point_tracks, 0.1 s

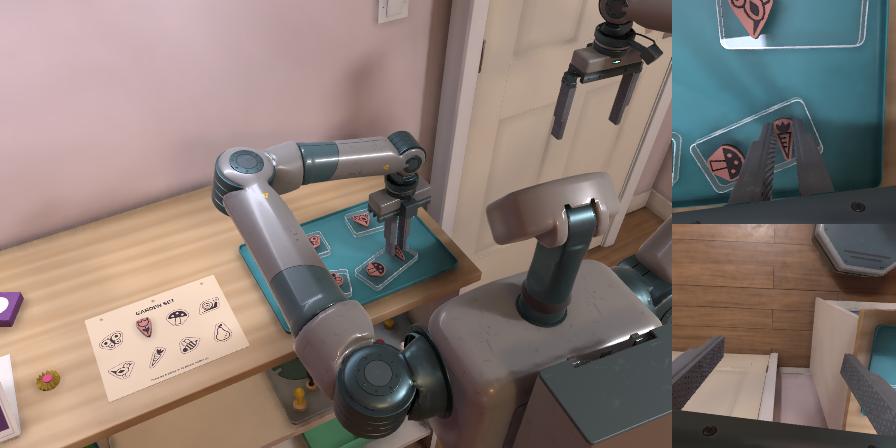R 502 -200 1322, 0 73 68, -93 25 -27, 128. L 133 51 1471, 0 73 68, 87 -34 36, 19. Base. Camera 1073, 0 -73 -68
0: (602.5, 69.9, 1.240)
1: (616.3, 115.6, 1.342)
2: (554.8, 131.1, 1.302)
10: (398.2, 205.4, 1.389)
11: (402.0, 242.8, 1.478)
12: (387.4, 248.9, 1.464)
base: (0.000, 0.000, 0.000)

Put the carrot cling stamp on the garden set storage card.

0: (602.3, 69.9, 1.240)
1: (616.2, 115.6, 1.341)
2: (554.8, 131.2, 1.302)
10: (399.3, 206.3, 1.386)
11: (400.2, 243.2, 1.476)
12: (389.3, 247.8, 1.465)
